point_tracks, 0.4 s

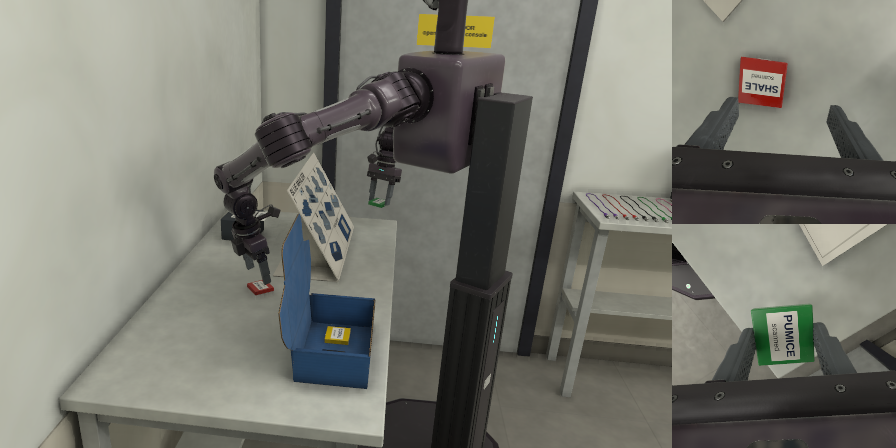R 153 -85 1961, -16 97 20, -80 -25 54, 55. L -207 127 1479, 14 86 50, 57 35 -75, 86. Base. Camera 742, 3 -93 -37
0: (384.7, 165.1, 1.936)
1: (387.7, 201.2, 1.941)
2: (369.7, 196.4, 1.981)
10: (247.3, 232.4, 1.419)
11: (266.5, 279.2, 1.439)
12: (248.1, 262.8, 1.518)
base: (0.000, 0.000, 0.000)

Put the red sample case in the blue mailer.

0: (384.8, 165.1, 1.937)
1: (386.6, 200.8, 1.944)
2: (370.9, 196.7, 1.979)
10: (249.0, 226.1, 1.453)
11: (267.3, 272.4, 1.468)
12: (250.3, 257.3, 1.550)
